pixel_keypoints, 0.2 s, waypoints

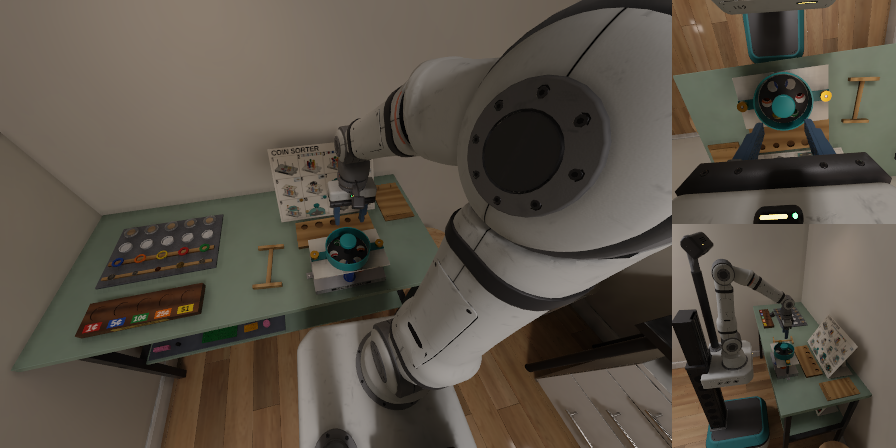R 37 -15 616, 0 65 76, -99 13 -11, 57. Base. Camera 748, 0 -64 -77

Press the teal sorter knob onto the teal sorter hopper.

done
